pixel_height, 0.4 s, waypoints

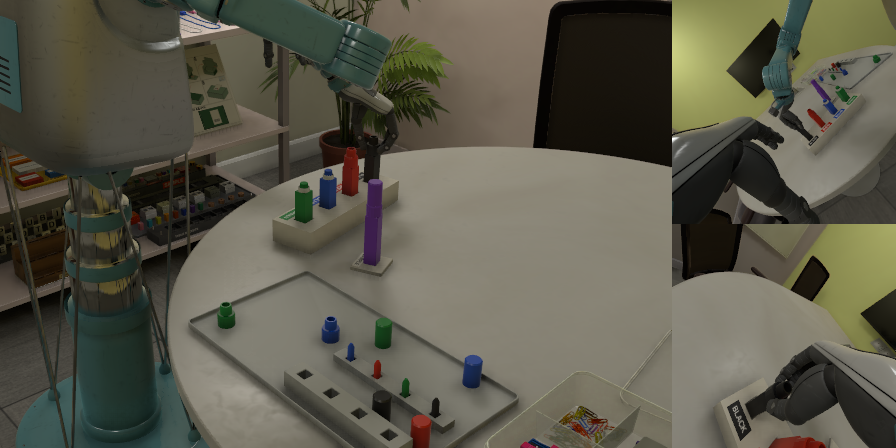R 88 623 1597, 0 100 0, 98 0 -20, 21, tips 15 29 124, 21 66 126, 4 64 125. L -97 512 1802, 19 97 -17, -71 26 66, 96, tips 15 12 123, 21 -106 124, 4 -106 125. Base. Camera 747, 1 45 89, 100 -2 0

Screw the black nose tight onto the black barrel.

R372144123500488500504t500499500i500503500m500503500 L285060234500499500500 B500500500
